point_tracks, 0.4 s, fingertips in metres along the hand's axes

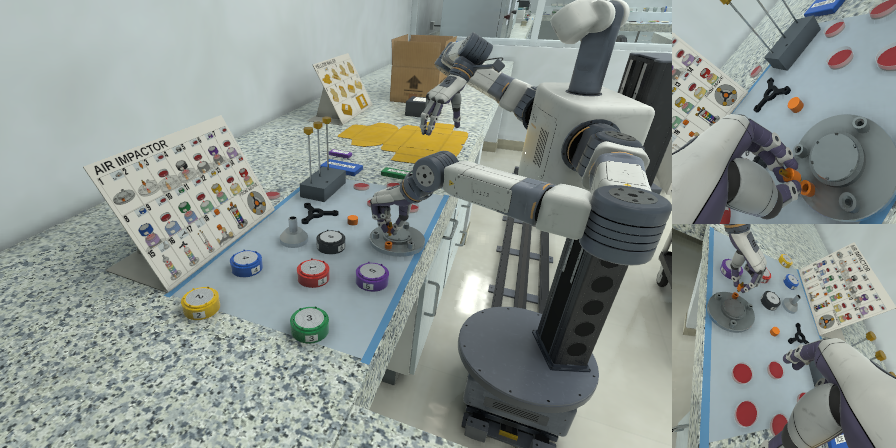R 301 -274 1177, 0 87 49, -85 26 -46, 96, tips 15 -12 123, 23 106 124, 6 106 125, -10 40 66, -21 39 60. L 129 8 994, -6 84 55, 66 44 -61, 6, tips 16 -34 124, 24 -57 125, 7 -52 125, -10 -43 56, -22 -42 51. Base. Camera 567, 0 -87 -49
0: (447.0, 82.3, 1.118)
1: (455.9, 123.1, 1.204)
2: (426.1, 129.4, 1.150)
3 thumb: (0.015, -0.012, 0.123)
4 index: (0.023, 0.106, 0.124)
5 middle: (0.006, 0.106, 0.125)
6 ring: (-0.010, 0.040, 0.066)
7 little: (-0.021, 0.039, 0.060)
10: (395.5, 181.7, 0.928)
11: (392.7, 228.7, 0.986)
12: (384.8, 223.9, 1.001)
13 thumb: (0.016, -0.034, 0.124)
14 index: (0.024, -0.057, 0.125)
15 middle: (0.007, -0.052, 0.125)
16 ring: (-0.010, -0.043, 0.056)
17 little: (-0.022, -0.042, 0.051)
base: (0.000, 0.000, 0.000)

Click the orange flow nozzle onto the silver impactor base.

0: (447.0, 82.3, 1.118)
1: (456.0, 123.1, 1.204)
2: (426.1, 129.4, 1.150)
5 middle: (0.005, 0.106, 0.125)
7 little: (-0.022, 0.039, 0.060)
10: (394.9, 184.8, 0.928)
11: (391.4, 231.1, 0.987)
12: (385.3, 227.3, 1.000)
13 thumb: (0.016, -0.053, 0.117)
14 index: (0.021, -0.045, 0.121)
15 middle: (0.005, -0.045, 0.121)
16 ring: (-0.011, -0.043, 0.056)
17 little: (-0.021, -0.041, 0.051)
